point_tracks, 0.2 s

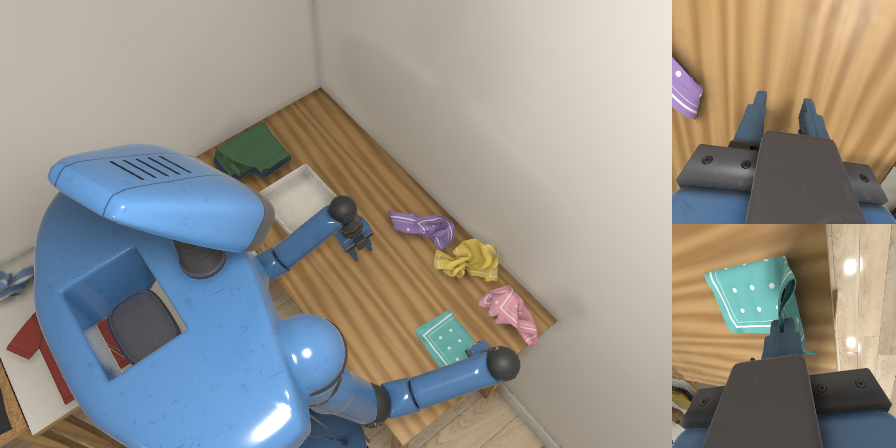R 364 364 1499, -6 22 97, 52 84 -15, 3. L 75 80 1680, 25 53 81, -82 56 -11, 40. Base. Camera 2378, -5 -52 -85
0: (487.4, 361.5, 1.382)
1: (470.4, 356.6, 1.501)
2: (475.1, 364.2, 1.497)
10: (350.9, 228.9, 1.583)
11: (351.9, 255.7, 1.677)
12: (368.5, 244.4, 1.683)
base: (0.000, 0.000, 0.000)

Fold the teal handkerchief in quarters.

0: (480.2, 351.7, 1.388)
1: (467.3, 352.1, 1.505)
2: (471.7, 358.6, 1.500)
10: (350.9, 228.9, 1.582)
11: (351.9, 255.7, 1.676)
12: (368.5, 244.4, 1.683)
